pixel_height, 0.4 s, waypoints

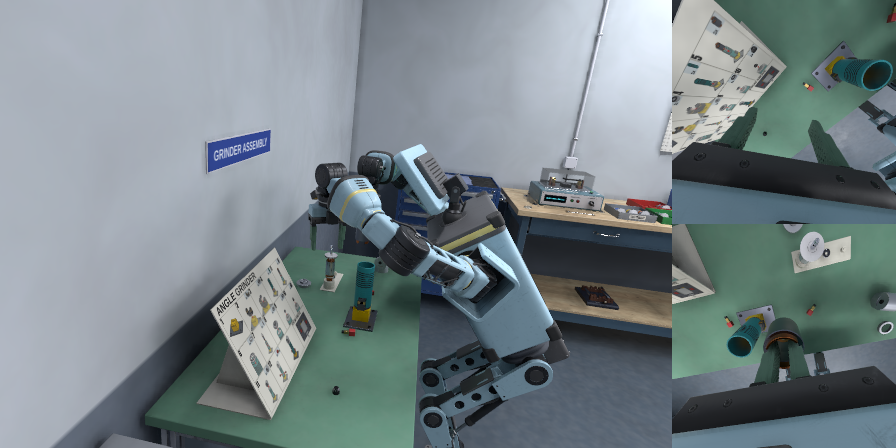R 131 449 1442, -1 100 0, 20 0 98, 14. L 5 440 1194, 1 100 -1, 95 0 31, 72. Base. Camera 755, 2 30 95, 100 -7 0

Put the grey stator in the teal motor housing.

R363224306500500500504 L326244314 B498507500
